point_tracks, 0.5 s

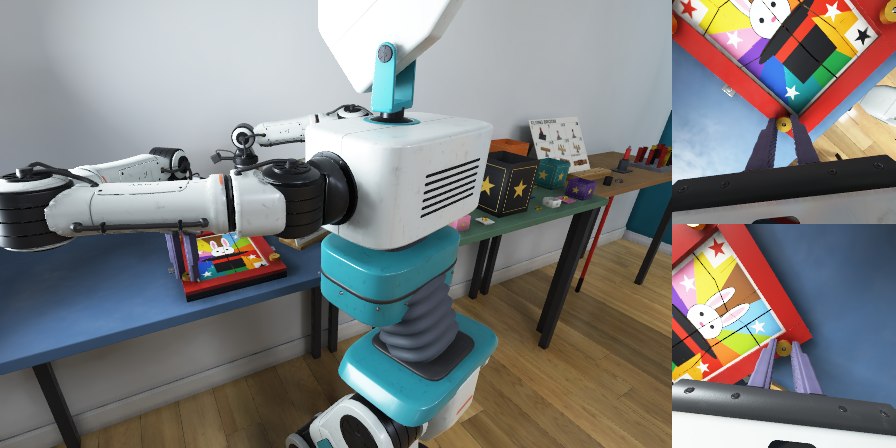R -258 -4 1091, -3 91 41, 22 -40 89, 24. L -340 114 830, -2 91 42, 98 10 -16, 23. Base. Camera 1323, 3 -91 -42
0: (246.5, 183.6, 1.042)
1: (246.0, 224.6, 1.072)
2: (252.4, 218.8, 1.111)
10: (178.3, 225.2, 0.779)
11: (195.3, 273.7, 0.826)
12: (178.0, 271.4, 0.833)
base: (0.000, 0.000, 0.000)

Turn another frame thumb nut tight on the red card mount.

0: (246.6, 184.1, 1.042)
1: (244.1, 222.7, 1.086)
2: (254.9, 221.3, 1.097)
10: (178.0, 225.6, 0.779)
11: (185.7, 277.0, 0.815)
12: (186.9, 269.3, 0.844)
